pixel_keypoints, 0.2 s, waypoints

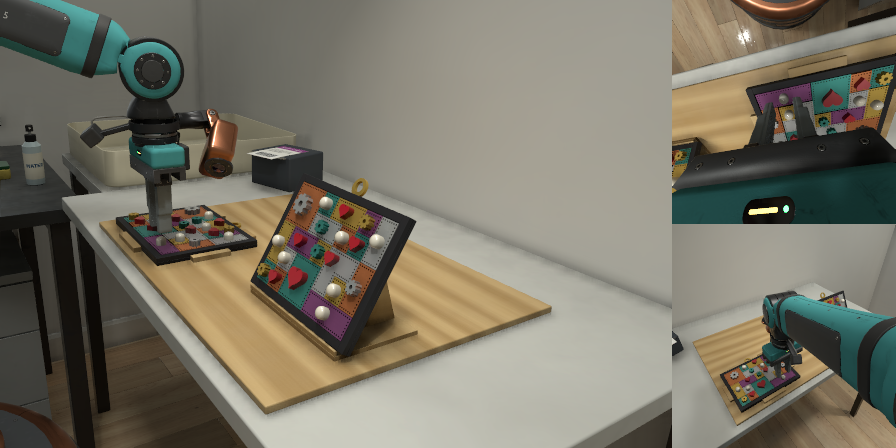R -264 -5 913, -3 95 32, -56 -28 78, 26. Camera 354, 3 -95 -32

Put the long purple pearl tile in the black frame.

R315335491331466474312445508
